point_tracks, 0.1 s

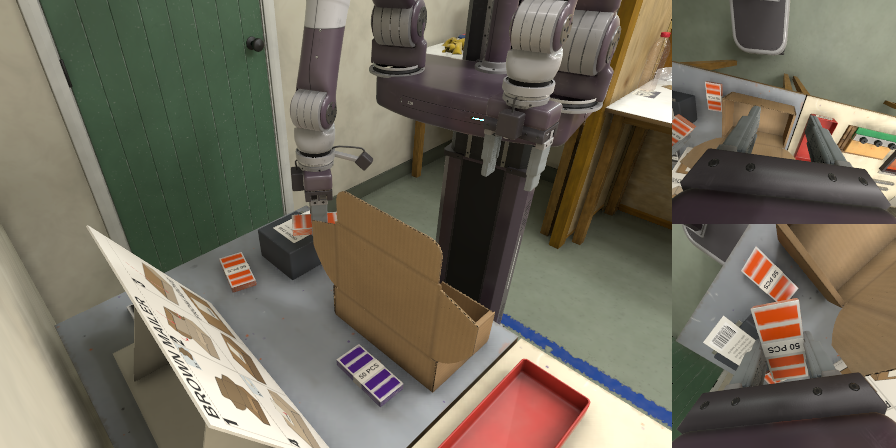R -34 -5 878, 2 83 56, 11 55 -83, 51. L 282 -81 732, 4 82 57, 71 38 -59, 64. Base. Camera 643, -3 -82 -57
0: (315.0, 164.6, 0.811)
1: (316.2, 210.5, 0.908)
2: (319.2, 230.5, 0.849)
10: (523.7, 100.7, 0.664)
11: (533.9, 181.3, 0.707)
12: (485.4, 165.0, 0.757)
base: (0.000, 0.000, 0.000)

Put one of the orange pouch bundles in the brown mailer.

0: (343.2, 171.8, 0.802)
1: (340.1, 218.6, 0.895)
2: (348.9, 236.2, 0.845)
10: (523.9, 100.8, 0.664)
11: (534.1, 181.5, 0.707)
12: (485.5, 165.2, 0.757)
